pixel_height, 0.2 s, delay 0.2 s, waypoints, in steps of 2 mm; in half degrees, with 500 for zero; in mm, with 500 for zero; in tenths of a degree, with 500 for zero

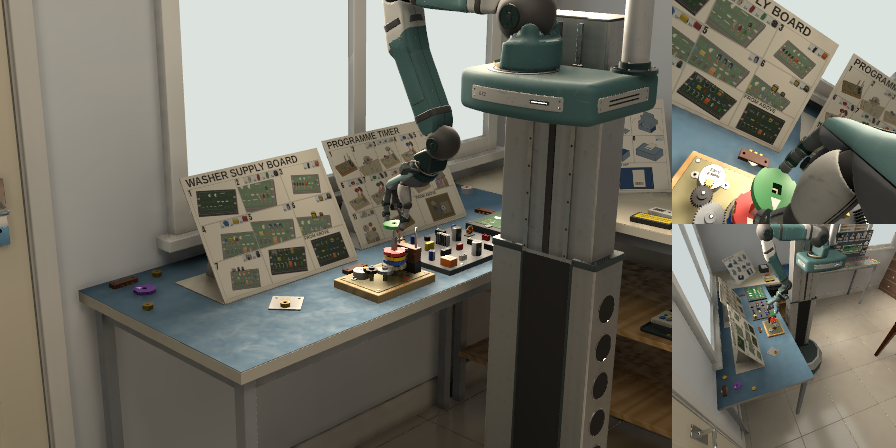R 131 692 2176, -15 99 -9, -49 1 87, 29, tips 15 16 124, 15 76 125, 6 45 62. Base. Camera 1625, 0 31 95, 100 1 0

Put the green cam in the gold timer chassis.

R394223463500500501485t500509499i501492499m500500500 B501500500
